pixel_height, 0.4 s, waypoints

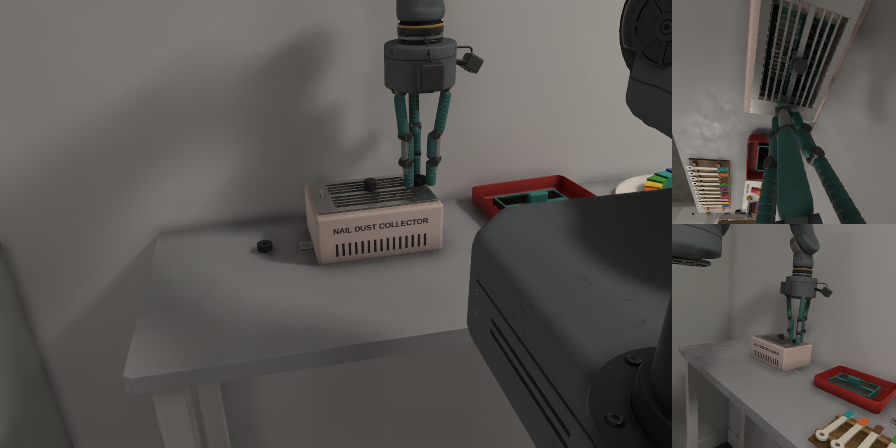R 111 318 803, 0 100 0, -91 0 41, 23. Camera 417, -2 44 90, 100 5 0

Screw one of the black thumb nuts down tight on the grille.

R417174099500547500497
